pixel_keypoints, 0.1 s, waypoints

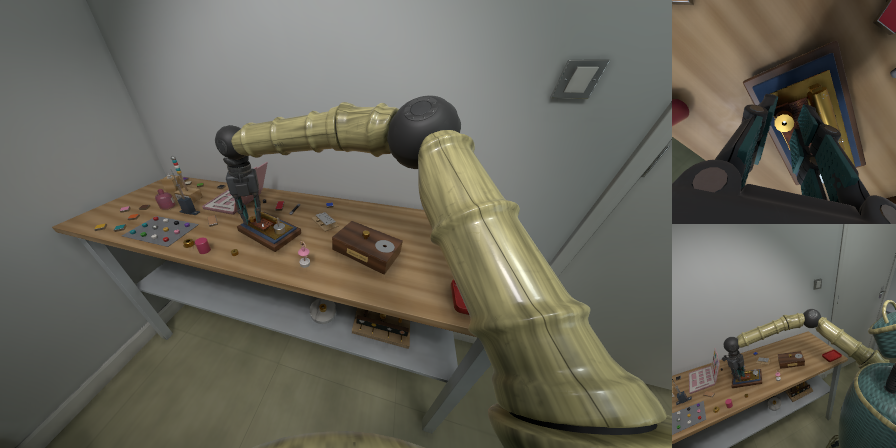R -277 -29 735, 0 82 57, 96 -15 22, 27. Head -2 35. Camera 469, 0 -82 -57

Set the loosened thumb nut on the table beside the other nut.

R407435501411482522421489479 E502500
